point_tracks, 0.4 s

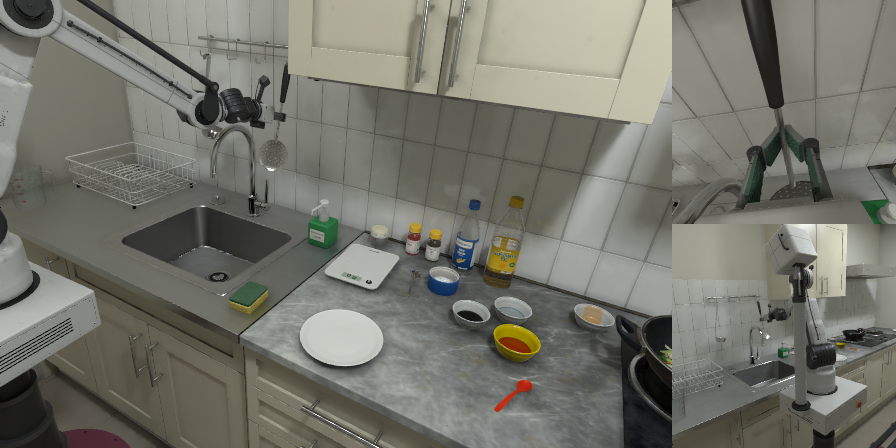R -179 -352 1438, 44 -9 89, 88 26 -40, 0. Base. Camera 1571, 6 -90 -44
0: (259.4, 111.5, 1.331)
1: (278.5, 116.0, 1.442)
2: (283.5, 117.0, 1.434)
base: (0.000, 0.000, 0.000)

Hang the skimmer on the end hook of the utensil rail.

0: (265.2, 117.9, 1.359)
1: (283.4, 116.0, 1.466)
2: (288.5, 117.0, 1.458)
